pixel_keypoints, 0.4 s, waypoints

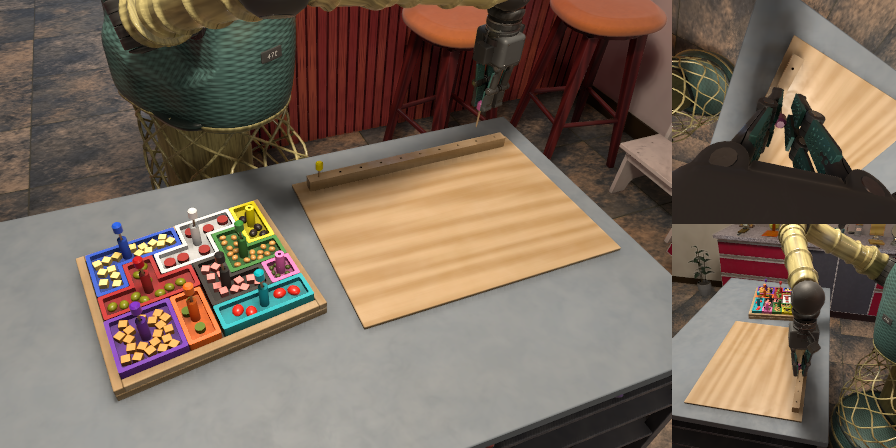R 314 -261 1163, 0 72 69, 53 59 -61, 14. Base. Camera 748, 2 -73 -69

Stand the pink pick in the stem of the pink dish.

R613250401600333407608343409 B500500500
